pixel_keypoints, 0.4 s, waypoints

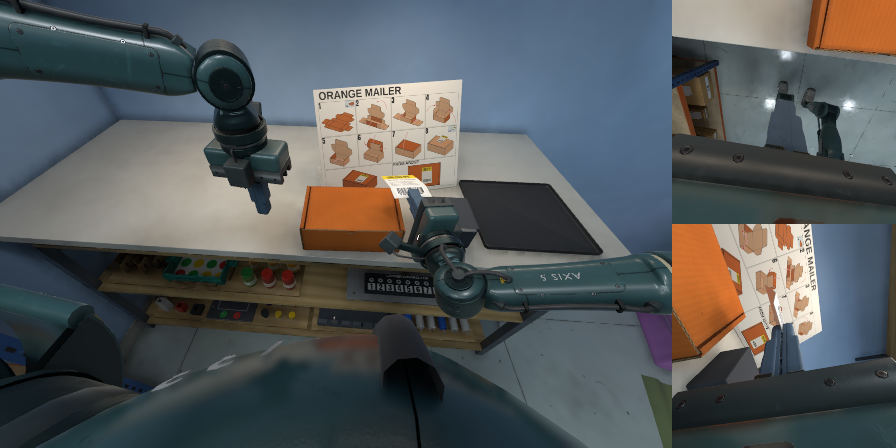R 153 -54 494, -8 -70 71, 1 -71 -70, 0. L -129 -32 444, 0 67 74, 98 14 -13, 0. Base. Camera 508, 0 -67 -74

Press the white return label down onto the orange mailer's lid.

R550513544528467553529451551 L409381500433473499421471501 B500500500
